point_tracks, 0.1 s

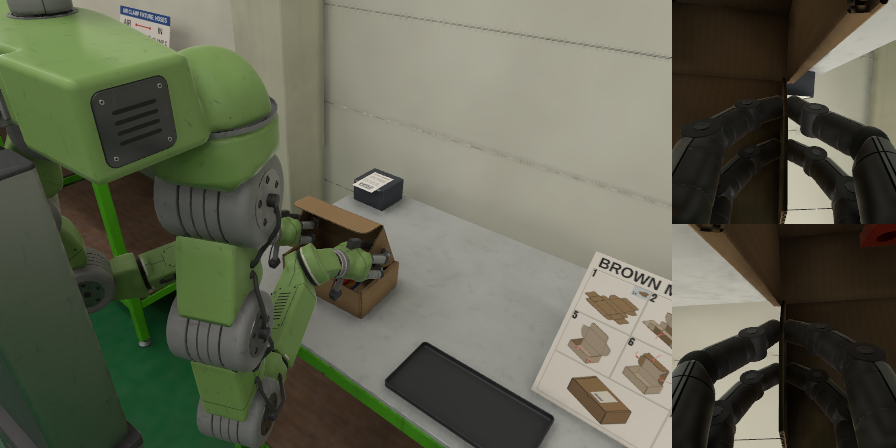R 97 78 1149, 61 -3 79, -74 -40 55, 0, tips 19 -7 146, 18 5 145, -18 6 146, -18 -6 146. L -70 7 1260, 51 -7 86, -84 -26 47, 0, tips 19 6 145, 18 -6 145, -18 -7 146, -18 5 145. Base. Camera 1614, 0 -84 -54
0: (346.5, 261.0, 1.054)
1: (380.4, 258.4, 1.144)
2: (373.7, 254.7, 1.155)
3: (0.019, -0.007, 0.146)
4: (0.018, 0.005, 0.145)
5: (-0.018, 0.006, 0.146)
6: (-0.018, -0.006, 0.146)
10: (278.8, 229.6, 1.157)
11: (304.2, 224.6, 1.265)
12: (310.6, 226.7, 1.256)
13: (0.019, 0.006, 0.145)
14: (0.018, -0.006, 0.145)
15: (-0.018, -0.007, 0.146)
16: (-0.018, 0.005, 0.145)
base: (0.000, 0.000, 0.000)

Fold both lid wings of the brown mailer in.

0: (344.1, 271.9, 1.059)
1: (379.0, 262.6, 1.146)
2: (372.2, 258.8, 1.157)
3: (0.019, 0.021, 0.128)
4: (0.018, -0.031, 0.119)
5: (-0.018, -0.031, 0.118)
6: (-0.018, 0.031, 0.118)
10: (276.0, 239.0, 1.164)
11: (303.1, 228.5, 1.267)
12: (309.4, 230.7, 1.257)
13: (0.019, -0.022, 0.127)
14: (0.018, 0.032, 0.116)
15: (-0.018, 0.030, 0.119)
16: (-0.018, -0.028, 0.122)
